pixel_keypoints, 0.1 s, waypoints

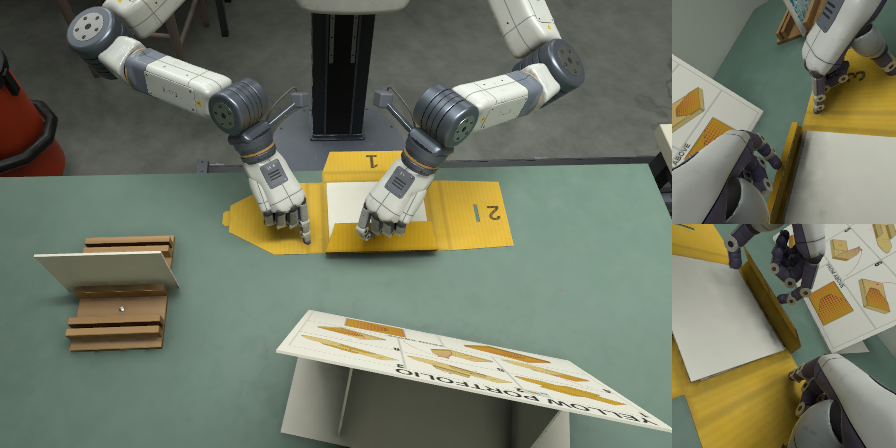R -86 -16 960, -4 51 86, 58 72 -39, 73, tips 15 -13 123, 15 107 123, 6 44 74, -10 40 67, -21 39 60. L 81 -7 913, 3 45 89, 68 -66 31, 41, tips 15 -8 117, 15 -86 118, 6 -43 74, -10 -40 66, -21 -39 60. Camera 832, 3 -51 -86

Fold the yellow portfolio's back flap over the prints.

R448438521441472516464517522t506513503i501505497m500500500r500500500l500500500 L552442539556485531533513532t500500500i501502500m500500500r500500500l500500501
